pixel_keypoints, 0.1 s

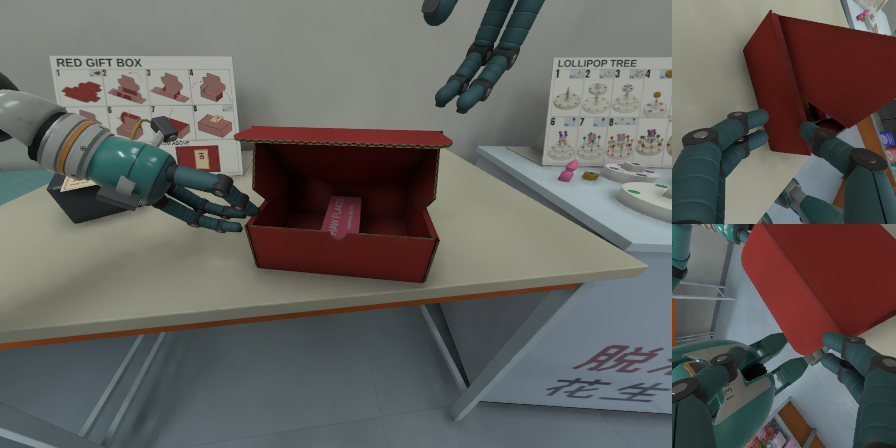R 93 -134 177, -53 82 20, 55 16 82, 75, tips 0 -47 146, 12 45 147, -12 45 147. L -136 -14 315, 72 37 59, 69 -27 -67, 30, tips 0 24 146, 12 -23 147, -12 -23 147. Base. Head 0 35. Camera 242, 0 -82 -57

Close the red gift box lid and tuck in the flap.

R650085560568200547584308579t500500500i500500500m500500500 L299420505411478510398493500t500497500i500500500m500499500 B500500500
